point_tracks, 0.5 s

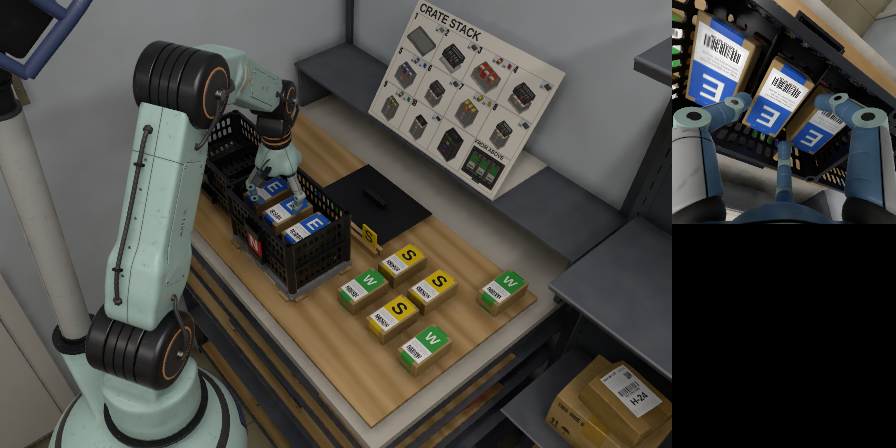R -116 -58 1336, 1 71 70, -64 -54 55, 78, tips 0 -48 146, 40 24 146, -40 23 146. Base. Camera 1091, 0 -70 -71
0: (276.9, 152.0, 1.252)
1: (295.0, 207.9, 1.309)
2: (268.3, 184.7, 1.363)
3: (0.000, -0.048, 0.146)
4: (0.040, 0.024, 0.146)
5: (-0.040, 0.023, 0.146)
base: (0.000, 0.000, 0.000)

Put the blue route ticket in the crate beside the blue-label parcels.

0: (276.6, 147.0, 1.243)
1: (291.8, 201.0, 1.306)
2: (270.6, 182.7, 1.349)
3: (0.000, -0.036, 0.146)
4: (0.030, 0.018, 0.146)
5: (-0.030, 0.018, 0.146)
